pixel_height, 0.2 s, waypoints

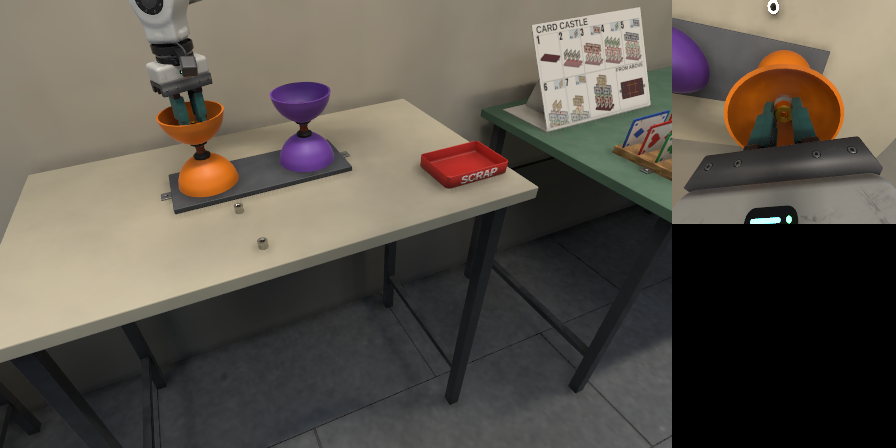R -291 319 746, 0 100 0, -73 0 -68, 24. Base. Camera 461, -3 61 79, 100 5 0

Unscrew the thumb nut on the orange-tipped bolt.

R193124142500447500515 B500500500
